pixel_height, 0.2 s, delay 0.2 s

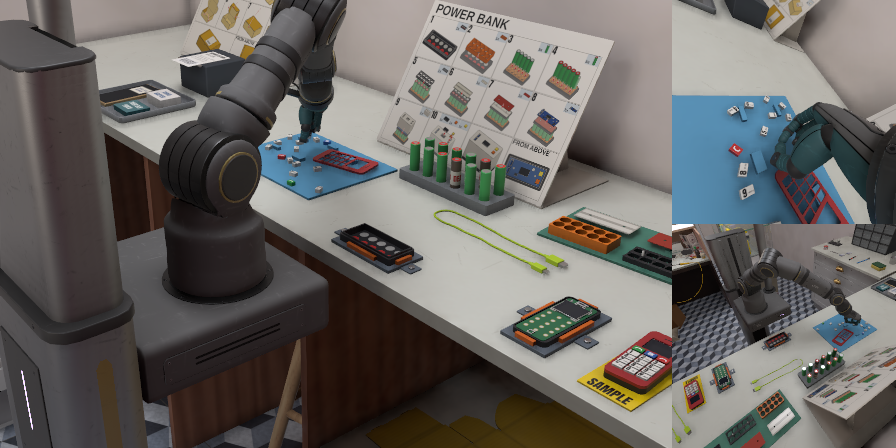R -58 606 1612, -19 98 3, 25 2 97, 0, tips 15 31 91, 16 45 92, 5 37 58. Base. Camera 640, 0 44 90, 100 0 0

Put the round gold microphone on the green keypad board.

R313144035498508500500t501503498i500497498m500500500 B500500500
